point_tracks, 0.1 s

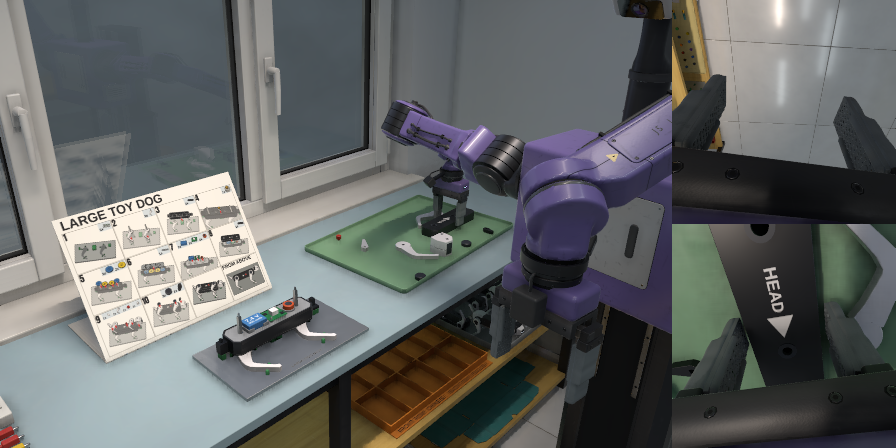R 332 -19 1781, 1 91 41, -72 -28 64, 67. L 237 168 710, 1 91 41, 60 32 -73, 94. Base. Camera 1461, -1 -91 -41
0: (450.4, 178.2, 1.732)
1: (459.9, 220.5, 1.753)
2: (435.4, 212.5, 1.808)
10: (549.9, 275.8, 0.661)
11: (579.2, 390.7, 0.668)
12: (497.4, 342.6, 0.751)
base: (0.000, 0.000, 0.000)

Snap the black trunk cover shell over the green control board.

0: (450.3, 178.2, 1.732)
1: (457.0, 219.7, 1.759)
2: (437.9, 213.4, 1.802)
10: (549.9, 275.8, 0.661)
11: (579.2, 390.6, 0.668)
12: (497.4, 342.5, 0.751)
